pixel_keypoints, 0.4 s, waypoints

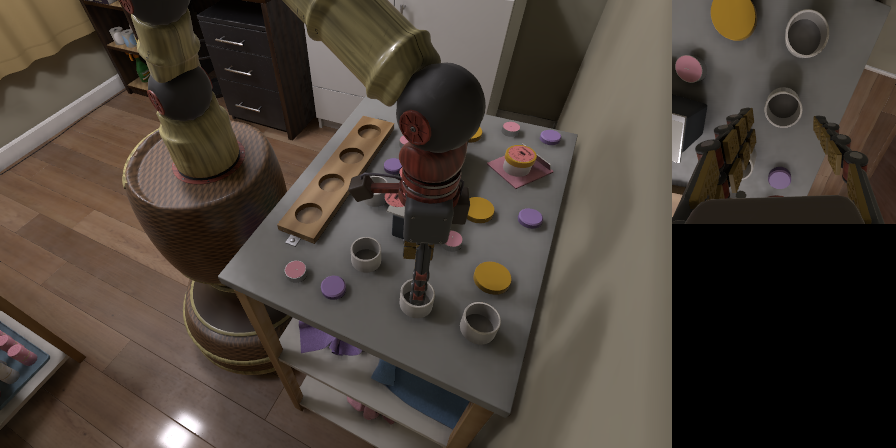R 122 70 591, 8 65 75, -15 76 -64, 68. Base. Camera 601, -7 -65 -76

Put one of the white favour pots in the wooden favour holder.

R586530581580568562580632577 B500500500
